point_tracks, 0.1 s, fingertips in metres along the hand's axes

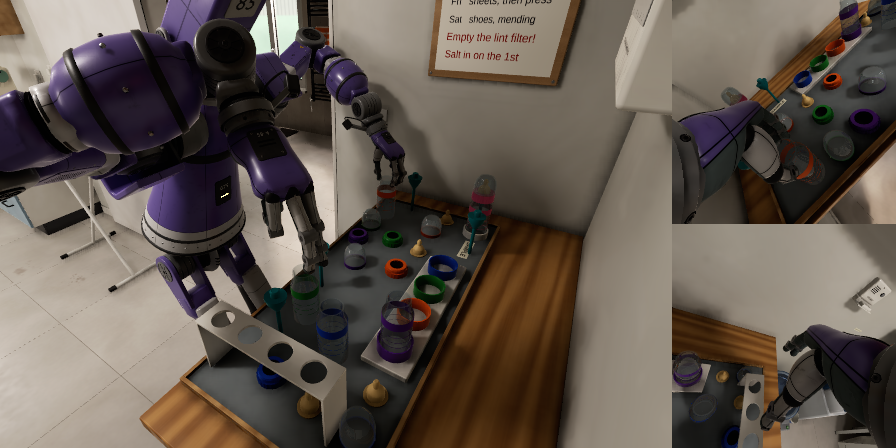R -55 16 455, 2 85 53, 53 44 -72, 96, tips 15 -12 123, 24 105 124, 6 106 125, -10 40 66. L 153 -135 1076, 2 85 53, -67 -38 64, 43, tips 15 -18 124, 24 -75 125, 6 -76 125, -10 -40 66. Base. Camera 1477, -2 -85 -53
0: (281.9, 144.2, 0.391)
1: (273.0, 216.0, 0.497)
2: (313.9, 258.3, 0.413)
3 thumb: (0.015, -0.012, 0.123)
4 index: (0.024, 0.105, 0.124)
5 middle: (0.006, 0.106, 0.125)
6 ring: (-0.010, 0.040, 0.066)
10: (388.0, 139.3, 1.012)
11: (377.9, 175.1, 1.096)
12: (393.9, 181.3, 1.056)
13 thumb: (0.015, -0.018, 0.124)
14 index: (0.024, -0.075, 0.125)
15 middle: (0.006, -0.076, 0.125)
16 ring: (-0.010, -0.040, 0.066)
base: (0.000, 0.000, 0.000)

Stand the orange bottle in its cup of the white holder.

0: (281.9, 144.2, 0.392)
1: (273.0, 216.0, 0.497)
2: (314.0, 258.4, 0.413)
4 index: (0.023, 0.106, 0.124)
10: (388.1, 139.2, 1.012)
11: (379.3, 175.5, 1.092)
12: (392.5, 180.6, 1.059)
13 thumb: (0.016, -0.027, 0.123)
14 index: (0.023, -0.069, 0.124)
15 middle: (0.006, -0.069, 0.124)
16 ring: (-0.010, -0.040, 0.064)
